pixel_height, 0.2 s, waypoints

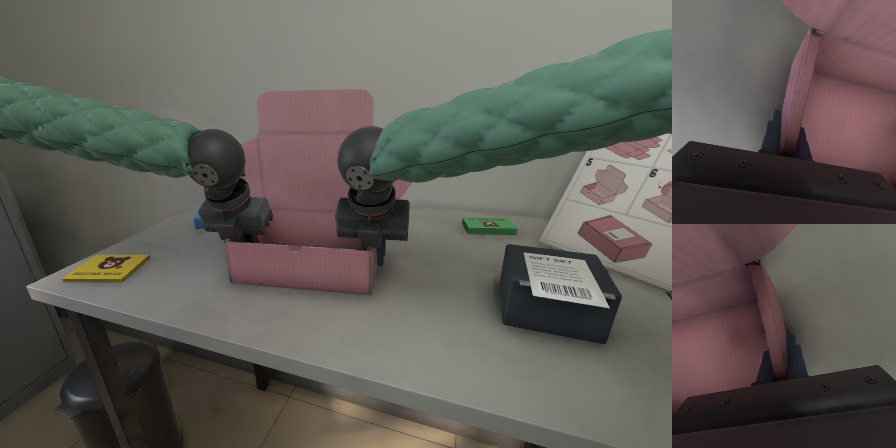R 60 297 548, 8 92 38, 98 0 -20, 9. L -171 303 592, 6 94 35, 98 1 -20, 9. Base. Camera 321, -1 39 92, 100 3 0

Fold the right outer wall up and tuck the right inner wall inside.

R373268001500501500498 L251254013505501499497 B500500500
